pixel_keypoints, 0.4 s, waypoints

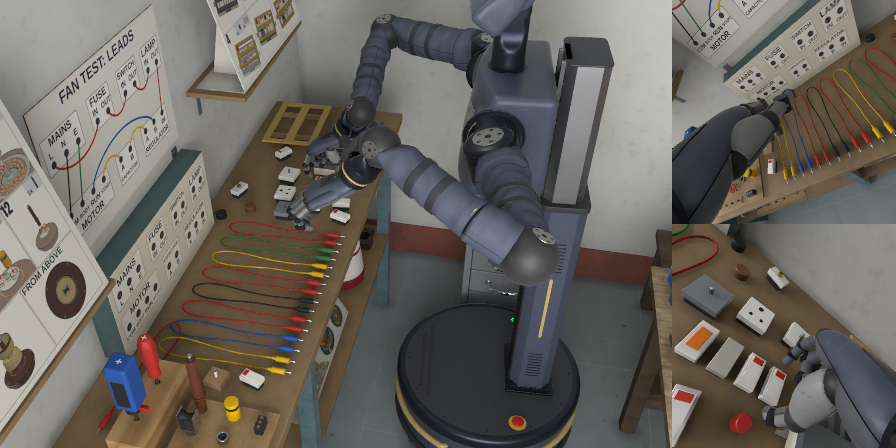R -34 -129 1935, 4 78 62, -97 -13 22, 38, tips 15 11 124, 15 83 125, 6 44 74, -10 41 66, -21 39 60. L -18 2 1403, 3 78 63, 99 8 -15, 0, tips 64 -96 80, 23 -80 105, 5 -84 111, -13 -78 106, -31 -69 91. Base. Camera 1947, -3 -78 -63

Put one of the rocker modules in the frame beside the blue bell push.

R484376504492433506481431503t500512500i500487500m500500500r500500499l499500500 L487424500t501500499i500499501m500500500r500500500
